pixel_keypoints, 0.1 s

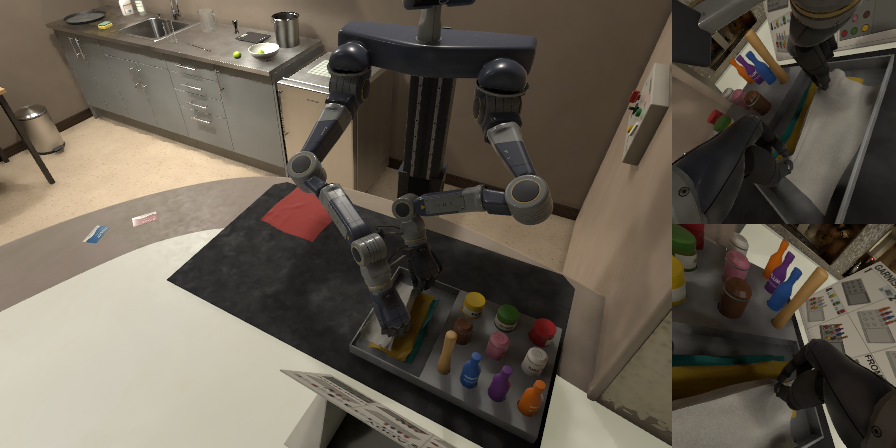R 155 276 1078, 6 74 67, 45 58 -68, 0, tips 15 39 123, 17 53 124, 7 45 63, -10 43 56, -22 42 51. L 229 182 1176, 3 75 66, -41 -59 69, 0, tips 13 -38 124, 17 -52 125, 6 -45 62, -10 -43 56, -22 -42 51. Base. Camera 989, -4 -74 -67

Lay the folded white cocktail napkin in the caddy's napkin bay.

R566621500562659500566668500t501506498i500496499m500500501r500500500l501499501 L589557500581596501586604501t502493498i501506498m500500501r500500500l500500500 B500500500
